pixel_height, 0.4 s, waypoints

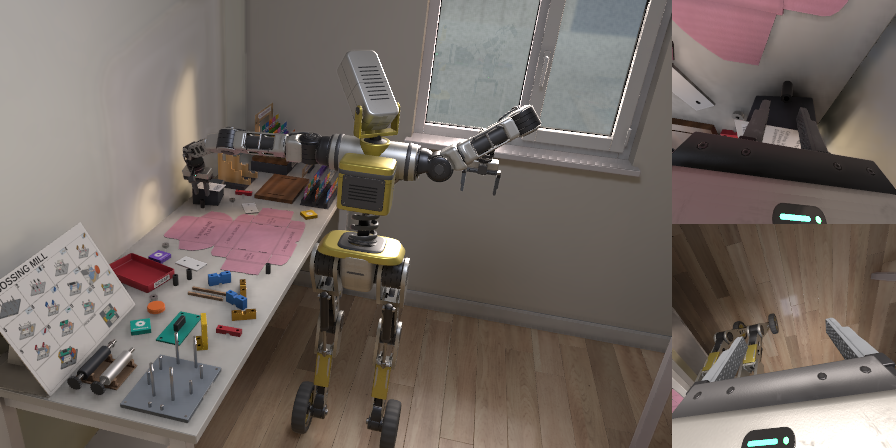R 595 842 2079, 0 100 0, 97 0 -23, 110. L -498 999 2265, 8 95 29, -97 1 26, 38. Base. Camera 1072, 3 44 90, 100 -6 0

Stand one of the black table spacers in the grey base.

R477188231 L202199034500500501500
